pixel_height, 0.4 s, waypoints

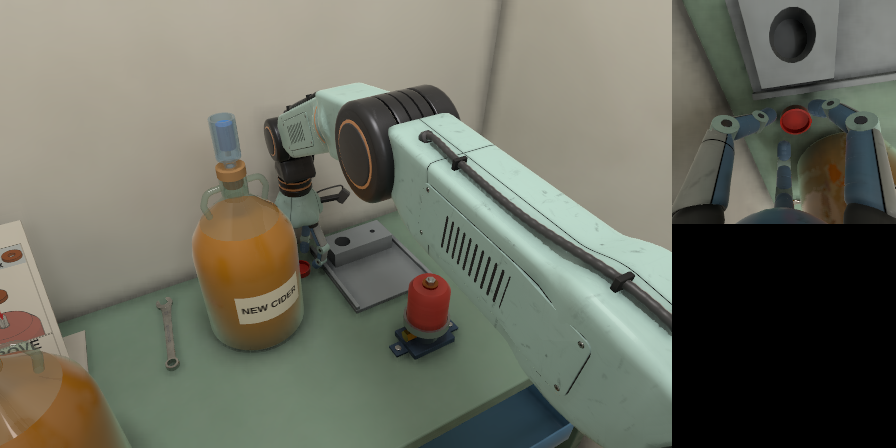R -88 590 726, -1 100 0, -20 0 -98, 49, tips 0 -19 147, 34 19 146, -34 20 146. Base. Camera 622, -2 58 81, 100 3 0

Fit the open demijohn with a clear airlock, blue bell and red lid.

R302260012501500500500t500500500i500500500m500500500 B500500500
